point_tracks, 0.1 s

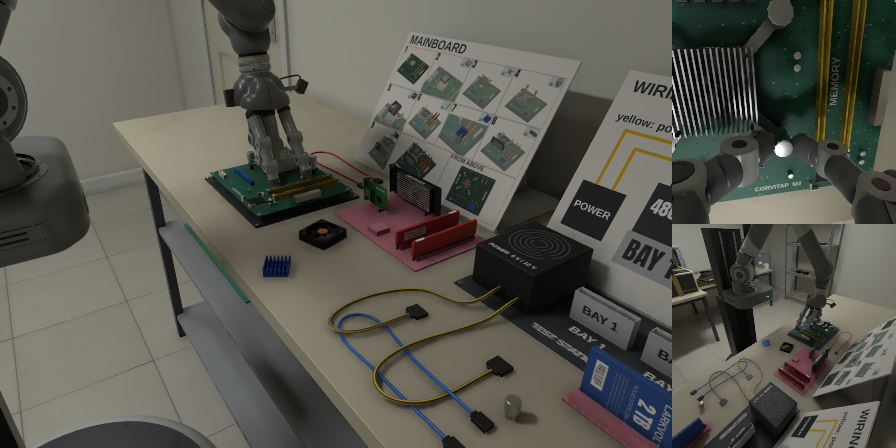R -130 -117 1014, 11 94 33, 46 25 -85, 11, tips 0 -19 175, 30 107 171, 0 15 178, -30 97 175. Camera 434, -2 -88 -47
0: (259.2, 101.2, 0.974)
1: (266.0, 162.2, 1.027)
2: (271.5, 164.6, 1.001)
3: (0.000, -0.019, 0.175)
4: (0.030, 0.107, 0.171)
5: (0.000, 0.015, 0.178)
6: (-0.030, 0.097, 0.175)

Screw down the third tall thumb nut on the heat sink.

0: (259.1, 100.7, 0.974)
1: (266.9, 162.2, 1.022)
2: (270.5, 163.7, 1.005)
3: (0.000, -0.014, 0.173)
4: (0.030, 0.104, 0.173)
5: (0.000, 0.005, 0.174)
6: (-0.030, 0.095, 0.176)
